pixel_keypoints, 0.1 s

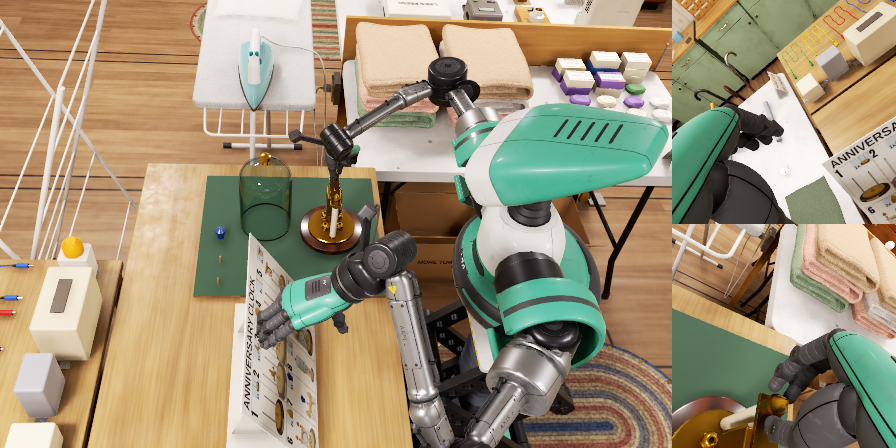R -4 -132 1687, -7 68 73, 22 -71 67, 18, tips 13 29 124, 25 64 125, 5 62 125, -10 43 56, -22 42 51. L -48 157 1001, -8 67 73, 100 2 8, 96, tips 15 12 123, 21 -106 124, 4 -106 125, -13 -107 122, -28 -104 102. Base. Camera 1336, 7 -68 -73

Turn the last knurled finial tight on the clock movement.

R501369500496432498499413502t501495500i500504500m501508500r500498506l500498505 L471580500 B500500500
